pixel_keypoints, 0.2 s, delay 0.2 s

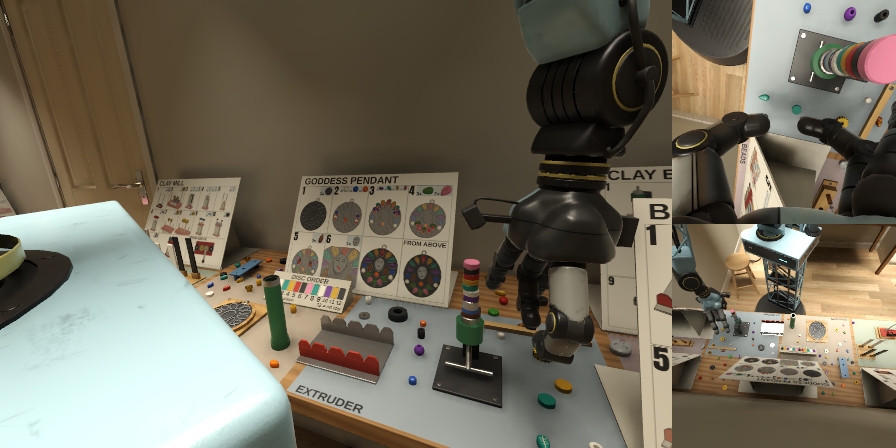R 239 133 376, -4 97 23, 30 -21 93, 31, tips 0 -28 158, 30 124 157, 0 26 160, -30 125 157. Camera 1141, -8 -96 -26

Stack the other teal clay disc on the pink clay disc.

R719591564722740574696693578t500500499i500500500m500500500r500500500
